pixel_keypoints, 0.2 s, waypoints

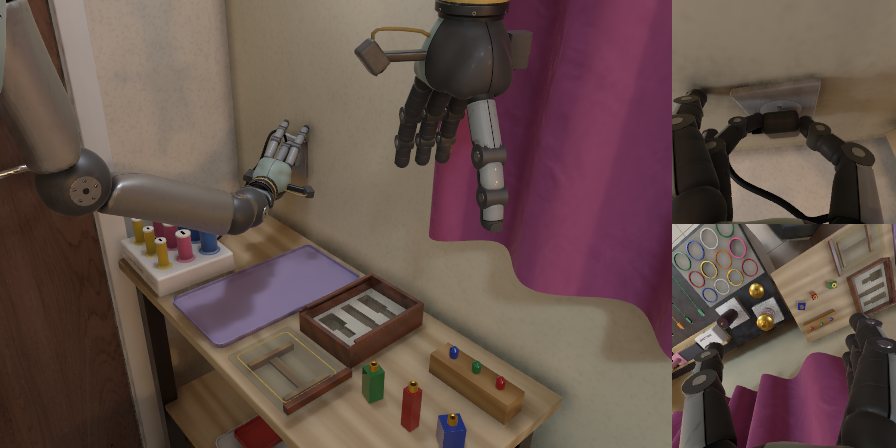R 111 -44 552, 0 88 47, -27 -45 85, 126, tips 0 -75 145, 23 74 147, 0 74 147, -23 74 147. L -106 -141 1302, 26 -47 84, -21 82 53, 33, tips 0 23 143, 23 -83 142, 0 -28 146, -23 -80 144. Base. Camera 673, 0 -88 -47

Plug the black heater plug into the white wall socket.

R631237504655480504586391503i500500500m500500500r500500500 L440430507456411505460388512t500463478i500503502m500560457r500502501 B500500500
